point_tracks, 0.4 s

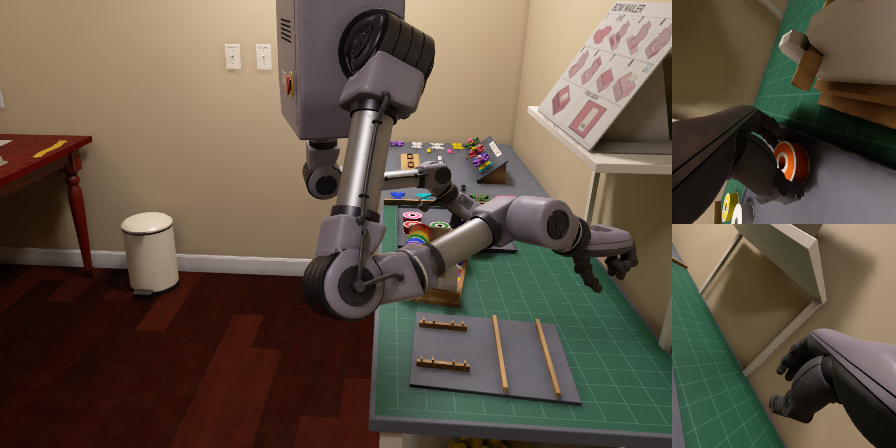R 464 93 977, 41 80 43, 80 -55 25, 30, tips 15 24 124, 22 69 125, 5 69 126, -11 40 66, -27 38 59. L 380 41 1617, 22 73 64, -82 -22 53, 53, tips 15 -11 125, 23 -79 126, 5 -79 126, -11 -40 66, -27 -38 59. Base. Camera 670, 0 -93 -38
0: (589.5, 220.6, 0.925)
1: (595.1, 285.2, 0.971)
2: (614.6, 268.8, 0.983)
3: (0.015, 0.024, 0.124)
4: (0.022, 0.069, 0.125)
5: (0.005, 0.069, 0.126)
6: (-0.011, 0.040, 0.066)
7: (-0.027, 0.038, 0.059)
10: (465.5, 205.8, 1.540)
11: (456.6, 234.6, 1.636)
12: (481.0, 240.6, 1.597)
13: (0.015, -0.011, 0.125)
14: (0.023, -0.079, 0.126)
15: (0.005, -0.079, 0.126)
16: (-0.011, -0.040, 0.066)
17: (-0.027, -0.038, 0.059)
base: (0.000, 0.000, 0.000)

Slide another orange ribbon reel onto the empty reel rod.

0: (589.7, 220.6, 0.925)
1: (595.2, 285.2, 0.970)
2: (614.8, 268.8, 0.983)
3: (0.015, 0.024, 0.125)
4: (0.023, 0.069, 0.125)
6: (-0.012, 0.040, 0.065)
10: (465.7, 203.0, 1.536)
11: (459.4, 232.7, 1.629)
12: (478.5, 237.3, 1.598)
13: (0.016, -0.025, 0.123)
14: (0.023, -0.074, 0.125)
15: (0.005, -0.073, 0.124)
16: (-0.011, -0.040, 0.063)
17: (-0.027, -0.038, 0.057)
